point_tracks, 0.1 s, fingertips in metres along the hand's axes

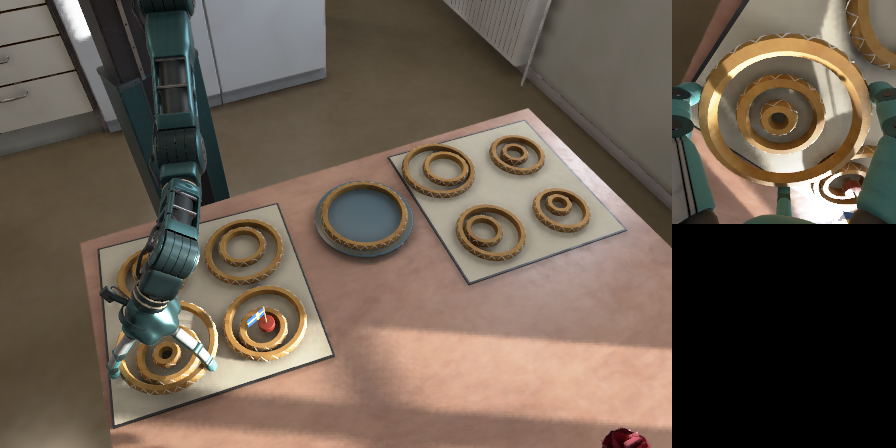R -314 227 989, 0 63 77, 82 -44 37, 148, tips 0 -98 143, 87 50 142, -85 49 144. Base. Camera 948, 0 -63 -78
0: (149.3, 312.5, 0.896)
1: (123.0, 369.3, 0.958)
2: (207.2, 321.9, 1.019)
3 thumb: (0.000, -0.098, 0.143)
4 index: (0.087, 0.050, 0.142)
5 middle: (-0.085, 0.049, 0.144)
base: (0.000, 0.000, 0.000)

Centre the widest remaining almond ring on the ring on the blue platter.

0: (154.1, 290.5, 0.870)
1: (127.4, 351.6, 0.930)
2: (212.3, 301.8, 0.995)
3 thumb: (0.000, -0.092, 0.146)
4 index: (0.078, 0.045, 0.147)
5 middle: (-0.074, 0.042, 0.149)
